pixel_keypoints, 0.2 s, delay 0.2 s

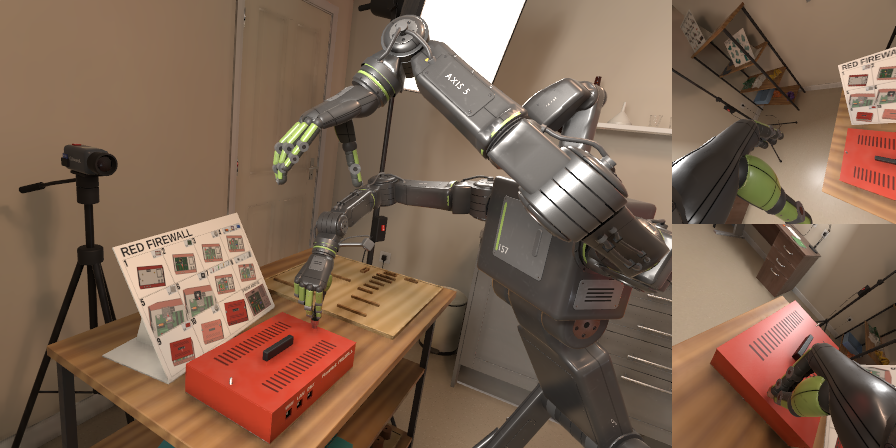R -48 214 994, -11 96 26, -30 21 -93, 0, tips 13 42 125, 23 47 125, 6 50 125, -10 41 62, -22 39 57. L -24 -71 619, -11 96 25, 97 4 25, 96, tips 15 12 123, 21 -106 124, 4 -106 125, -13 -107 122, -28 -104 102. Base. Camera 568, 11 -96 -25

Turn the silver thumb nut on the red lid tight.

R483562499478628498480633499t502507498i500500499m500497499r500500500l501501500 L491305500 B500500500
